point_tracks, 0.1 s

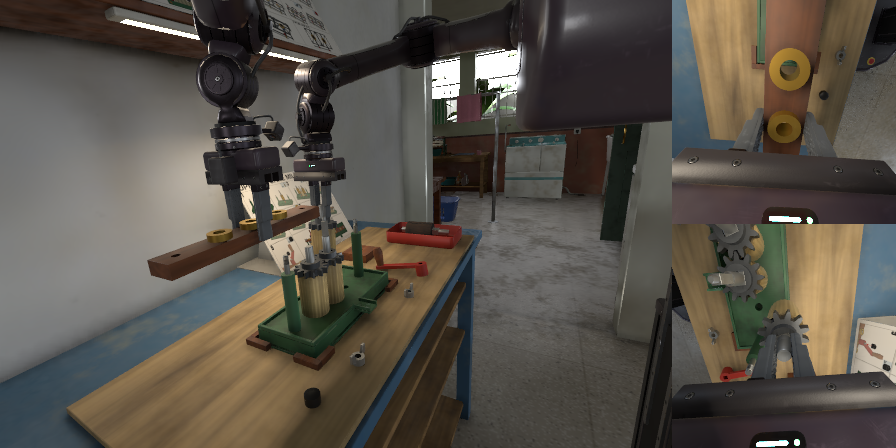R -32 -27 749, 5 98 21, -85 -7 52, 15. L -127 10 499, 8 96 26, 84 7 -53, 43. Base. Camera 376, -8 -96 -26
0: (317.3, 157.9, 0.724)
1: (327.3, 211.8, 0.740)
2: (314.4, 211.0, 0.759)
10: (238.5, 148.7, 0.468)
11: (266.4, 231.0, 0.482)
12: (236.9, 227.7, 0.516)
base: (0.000, 0.000, 0.000)

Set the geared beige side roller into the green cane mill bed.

0: (328.6, 156.7, 0.708)
1: (335.7, 211.7, 0.728)
2: (327.9, 211.2, 0.739)
10: (239.8, 147.0, 0.468)
11: (265.0, 229.0, 0.485)
12: (240.0, 226.3, 0.513)
